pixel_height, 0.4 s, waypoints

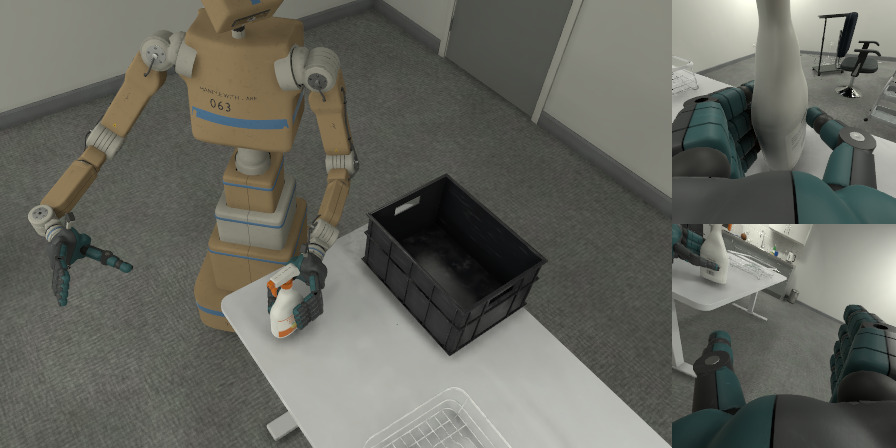R -623 1334 974, 71 7 -70, -63 -37 -68, 156, tips 0 -96 181, 43 93 184, 14 93 184, -14 93 184, -43 93 184. L -81 1371 899, -34 16 -93, -93 5 36, 54, tips 0 44 180, 43 -35 184, 14 -35 184, -14 -35 184, -43 -35 184. Camera 1458, 3 75 67, 100 -4 0

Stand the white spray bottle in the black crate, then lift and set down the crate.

R093275124500500500500 L288310085501500501485t500476495i500511498m500511498r500511498l500511498
